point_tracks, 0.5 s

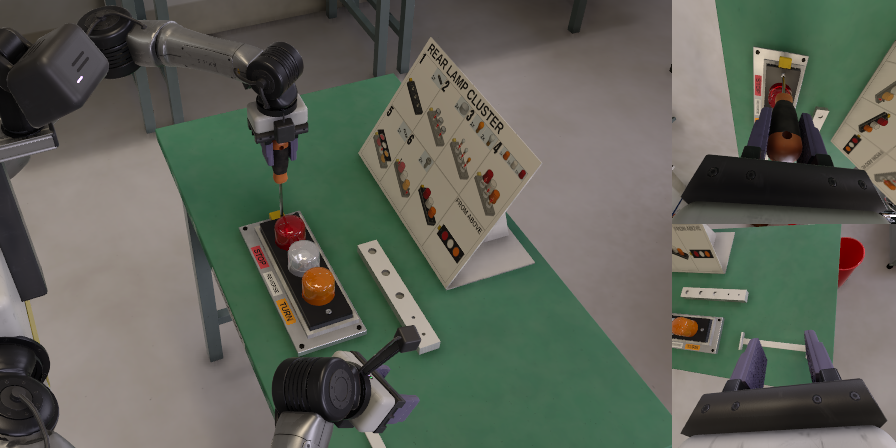R 72 222 1083, 56 19 80, 61 57 -56, 48. L -102 -129 1473, -1 71 70, 93 -24 26, 31. Base. Camera 1979, 1 -71 -70
0: (338.5, 389.1, 0.986)
1: (373.0, 374.3, 1.102)
2: (406.5, 409.7, 1.064)
10: (275.5, 95.9, 1.388)
11: (291.8, 147.7, 1.479)
12: (264.5, 154.0, 1.466)
base: (0.000, 0.000, 0.000)

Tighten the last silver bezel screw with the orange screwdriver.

10: (275.8, 98.3, 1.392)
11: (283.7, 152.4, 1.478)
12: (272.7, 153.5, 1.475)
